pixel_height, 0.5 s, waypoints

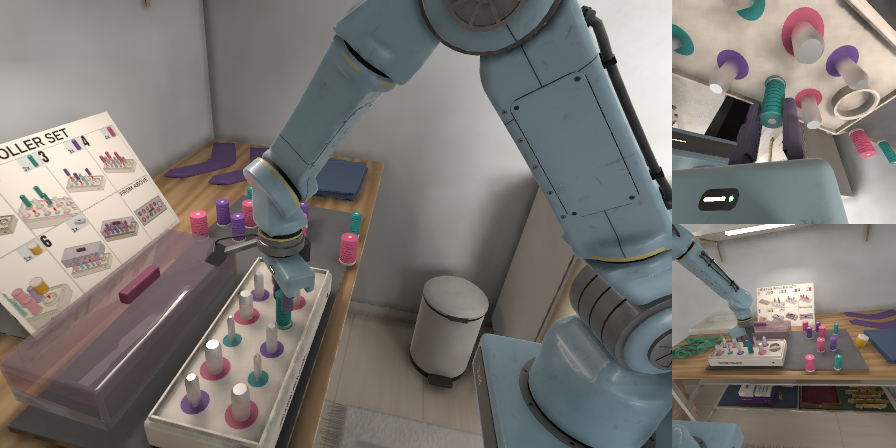R -58 407 481, 0 100 0, -48 0 88, 23. Base. Camera 523, 4 50 87, 100 -7 0

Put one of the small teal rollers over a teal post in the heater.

R279292115501500500518
